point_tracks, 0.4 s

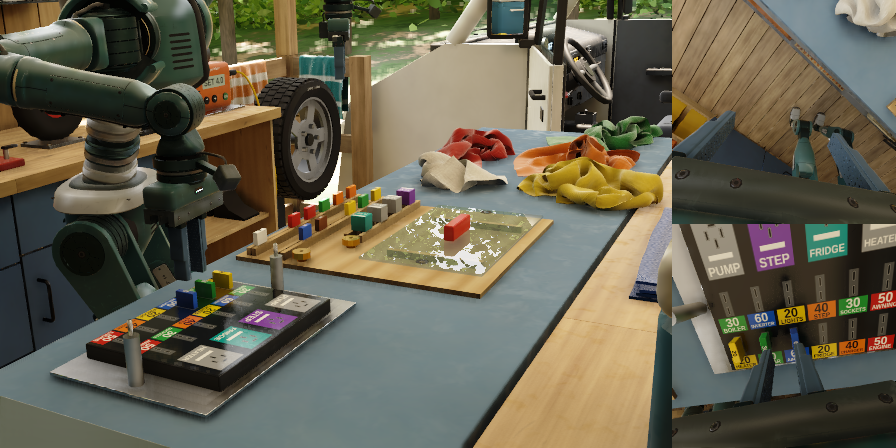R -193 57 1084, 4 96 29, -42 28 -86, 25. L 10 -354 1894, 3 96 29, -3 29 -96, 110. Base. Camera 435, -3 -96 -29
0: (181.3, 177.9, 1.049)
1: (199.1, 260.5, 1.103)
2: (179.7, 271.3, 1.065)
10: (337.6, 17.2, 1.859)
11: (338.5, 73.6, 1.831)
12: (340.0, 67.5, 1.956)
base: (0.000, 0.000, 0.000)

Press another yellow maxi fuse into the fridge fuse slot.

0: (222.2, 146.0, 1.122)
1: (232.2, 224.8, 1.177)
2: (223.9, 234.2, 1.135)
10: (337.7, 17.4, 1.860)
11: (338.6, 73.7, 1.832)
12: (340.1, 67.7, 1.956)
